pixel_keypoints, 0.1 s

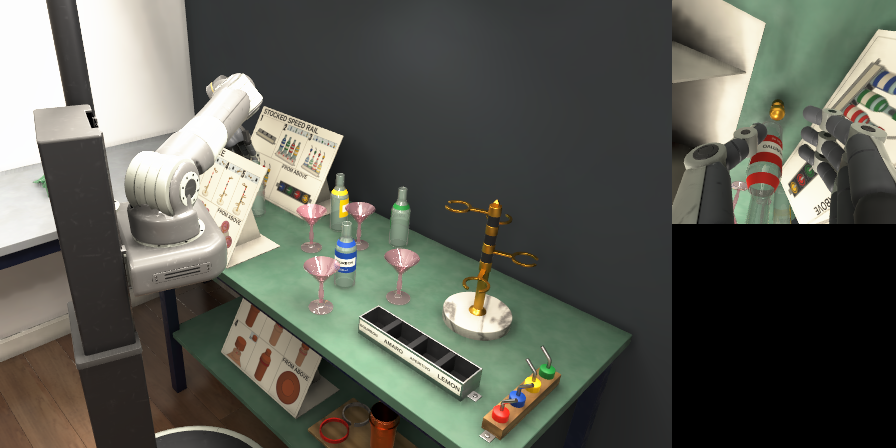R -321 -165 1931, 13 90 41, 44 -42 80, 46, tips 0 -35 176, 30 33 178, 0 34 178, -30 33 178. Base. Camera 879, 3 -88 -47

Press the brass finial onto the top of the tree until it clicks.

R395383501396439501407428501t500501500i500500500m500500500r500500500 B500500500
